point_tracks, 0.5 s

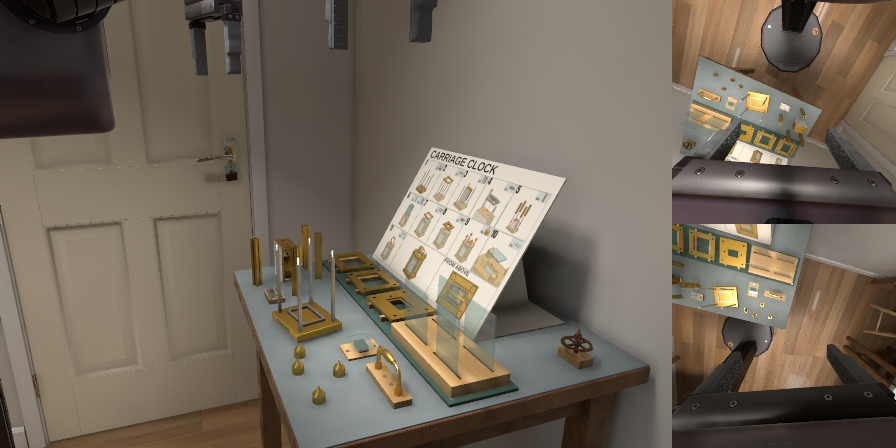R 40 -191 480, 0 96 28, 62 22 -76, 110. L -192 -251 764, 0 96 28, -62 -22 76, 110. Base. Camera 411, 0 -96 -28
0: (377.3, -104.8, 0.446)
1: (334.7, 37.5, 0.529)
2: (423.6, 26.8, 0.431)
10: (209.7, -16.3, 0.731)
11: (199.1, 67.2, 0.813)
12: (233.9, 64.9, 0.715)
base: (0.000, 0.000, 0.000)

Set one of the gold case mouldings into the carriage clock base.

0: (380.9, -103.9, 0.446)
1: (337.5, 38.2, 0.529)
2: (427.0, 27.9, 0.431)
10: (211.7, -15.9, 0.730)
11: (200.7, 67.5, 0.813)
12: (235.8, 65.4, 0.715)
base: (0.031, -0.019, -0.204)
